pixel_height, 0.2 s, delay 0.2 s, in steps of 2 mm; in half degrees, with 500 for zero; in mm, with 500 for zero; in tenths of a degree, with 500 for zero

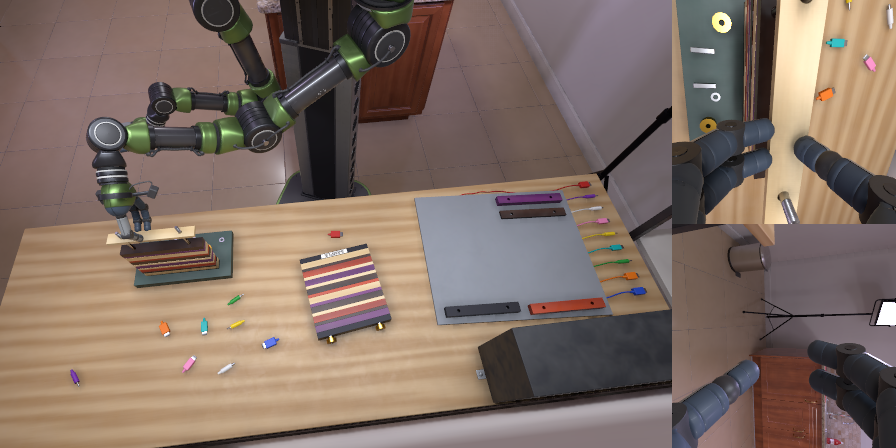R -720 956 810, -90 26 -36, -24 -97 -10, 34, tips 0 -26 146, 12 25 146, -12 25 146. L -481 812 414, 4 96 -29, 10 -29 -95, 14, tips 0 16 144, 12 -15 145, -12 -15 144. Base. Camera 1923, 0 88 47, 100 0 0

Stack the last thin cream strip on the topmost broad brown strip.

R117144484500500500499t500500499i500499500m500499500 L148240532502500500486t500471483i500519492m500517493 B500500500
